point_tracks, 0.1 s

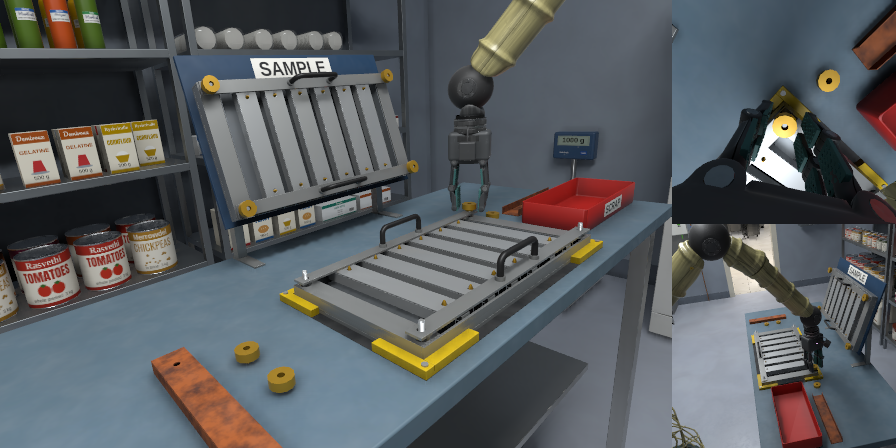R 286 -50 899, 8 95 29, 91 5 -40, 40. Base. Camera 295, -8 -95 -29
0: (468.7, 143.1, 0.864)
1: (453.7, 199.2, 0.911)
2: (482.9, 199.8, 0.887)
base: (0.000, 0.000, 0.000)

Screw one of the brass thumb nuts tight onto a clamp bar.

0: (469.1, 143.1, 0.864)
1: (454.8, 201.0, 0.896)
2: (481.8, 198.1, 0.901)
